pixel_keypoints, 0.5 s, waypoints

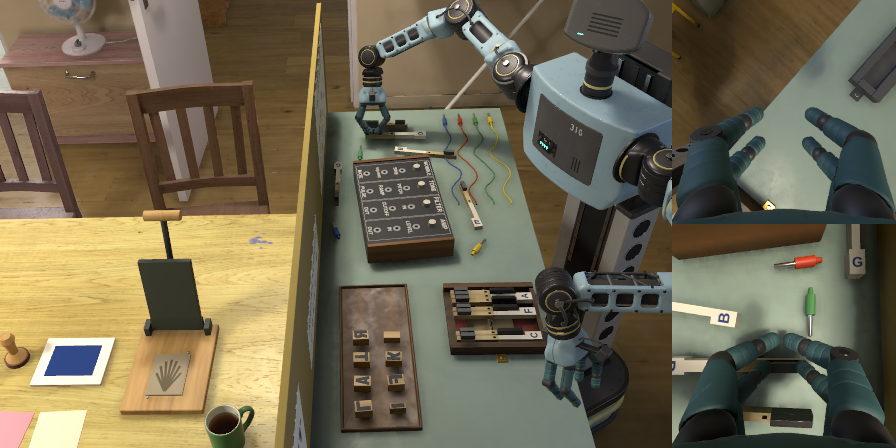R 113 -287 2118, 2 96 29, -100 1 6, 3, tips 19 -12 128, 19 7 126, -19 21 131, -19 -22 131. L 458 311 1314, 31 87 39, -77 47 -44, 42, tips 19 29 130, 19 -29 131, -19 -29 131, -19 29 131. Base. Camera 1264, -4 -74 -67

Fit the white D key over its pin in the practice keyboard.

R535291493538351494534351493t500500500i500499500m500486495r500514495 L727666500727757499749727501t500500500i500500500m500500500r500500500 B500500500
